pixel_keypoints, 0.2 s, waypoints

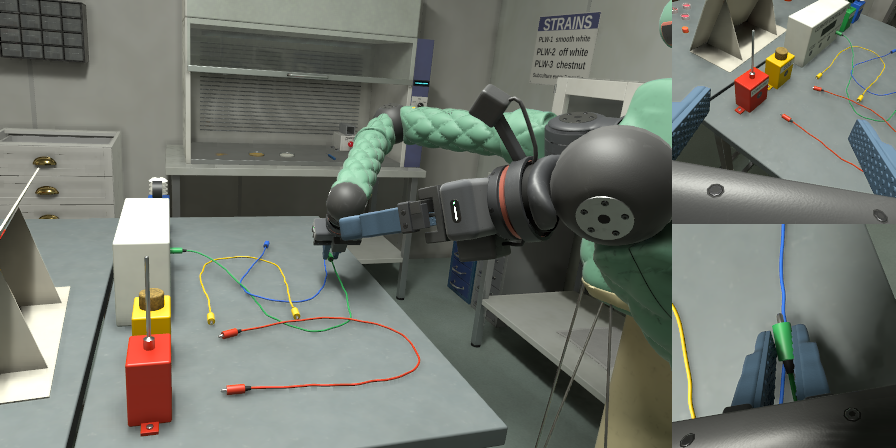R -13 73 1337, -18 57 80, 98 0 21, 15. L 56 -2 546, -72 13 69, 68 -9 73, 110. Camera 512, 7 -96 -28

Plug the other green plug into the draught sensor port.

R495482510479525507486525507 L666469500591488500512505500
